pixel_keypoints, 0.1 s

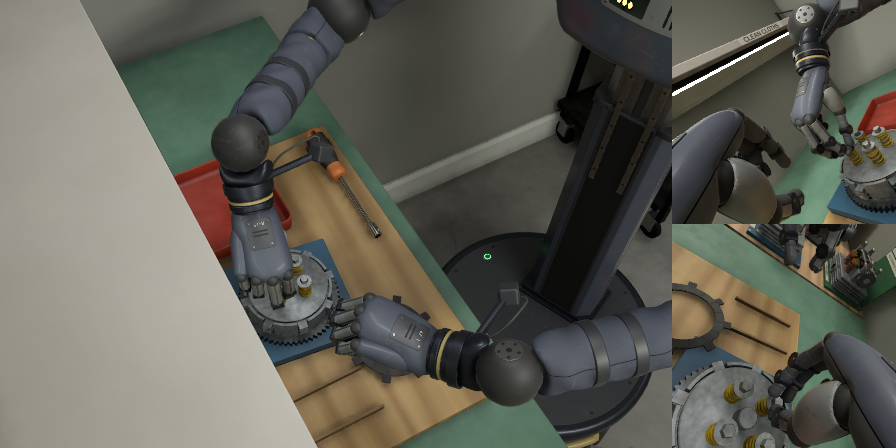R -81 88 1162, 0 56 83, 25 80 -55, 6, tips 14 36 123, 23 55 124, 6 58 125, -10 40 62, -21 40 56. L 14 133 1046, -56 23 80, 72 62 32, 13, tips 15 -27 124, 15 -66 125, 7 -43 74, -10 -40 66, -21 -39 60. Base. Camera 1117, 0 -57 -82

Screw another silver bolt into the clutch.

R436523501444584499441602502t502513496i499497499m499492497r500500497l501501498 L570636500521670500500643499t500500500i500500500m500500500r500500500l500500500 B500500500
